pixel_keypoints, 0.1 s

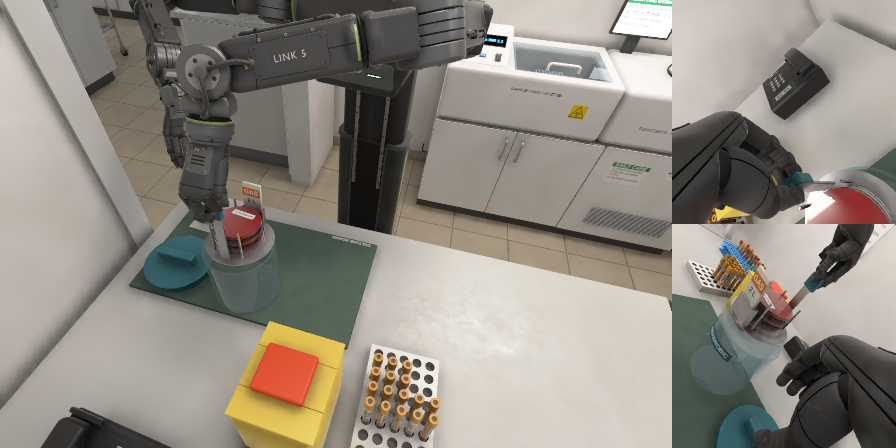R -290 -134 795, 4 82 57, 26 54 -80, 42, tips 13 12 104, 17 67 106, 3 67 105, -11 67 103, -23 69 92. L -193 -25 592, 5 53 85, 28 -82 50, 5, tips 12 -29 105, 20 -47 106, 6 -48 105, -9 -36 47, -18 -35 43. Base. Camera 711, 2 -69 -72

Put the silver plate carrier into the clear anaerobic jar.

R346318500362394503361413496t500500500m500500500r500500500l500499500 L341394502375465500368480504t504477490i498510496m499508497r500501500l501501501 B500500500
